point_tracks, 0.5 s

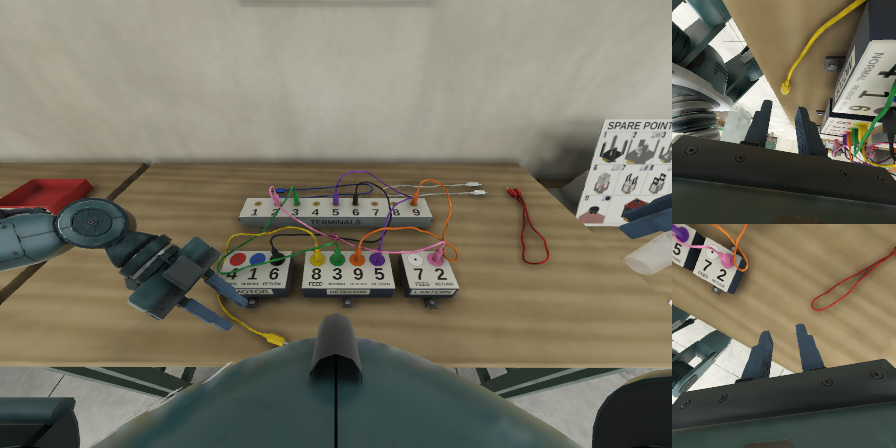R 413 -3 305, -23 46 86, 75 -48 46, 30. L -169 142 361, 65 68 34, 34 -67 66, 30. Base. Head 0 46. Camera 432, 0 -70 -72
0: (822.7, 158.2, 0.203)
1: (635.9, 229.6, 0.294)
2: (640.3, 212.4, 0.317)
10: (162.4, 265.3, 0.321)
11: (240.1, 297.2, 0.378)
12: (220.0, 325.7, 0.345)
base: (0.000, 0.000, 0.000)
head: (0.000, 0.798)

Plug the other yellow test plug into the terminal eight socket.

0: (822.8, 158.1, 0.203)
1: (635.9, 229.5, 0.294)
2: (640.4, 212.3, 0.317)
10: (195.2, 285.9, 0.331)
11: (266.5, 311.5, 0.391)
12: (250.6, 340.8, 0.359)
head: (0.002, 0.797)
